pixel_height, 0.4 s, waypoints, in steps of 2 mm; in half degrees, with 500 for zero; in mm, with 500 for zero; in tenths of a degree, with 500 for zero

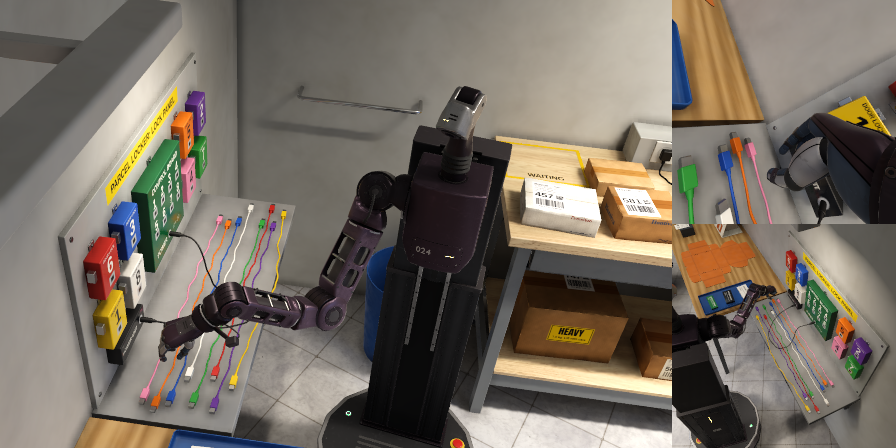R -275 1191 1078, -27 95 12, -87 -19 -44, 12, tips 13 22 105, 13 57 105, 6 36 62, -8 34 55, -18 33 50. Base. Camera 2152, 5 59 80, 100 -8 0

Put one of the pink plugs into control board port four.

R162359479469535477499t500500500i501500500m500500500r500500500l500500500 B500500500
